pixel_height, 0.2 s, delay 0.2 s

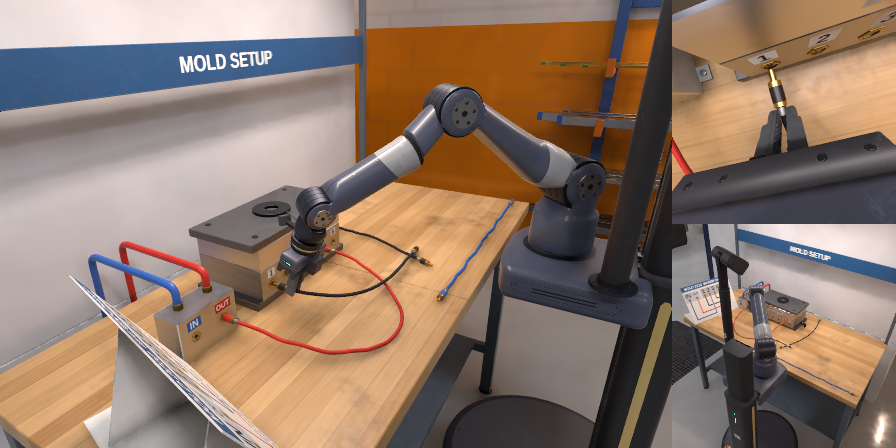R -111 532 890, -28 94 19, 52 -1 85, 10. Base. Camera 588, -1 39 92, 100 3 0

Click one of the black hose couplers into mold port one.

R289286056500500500491
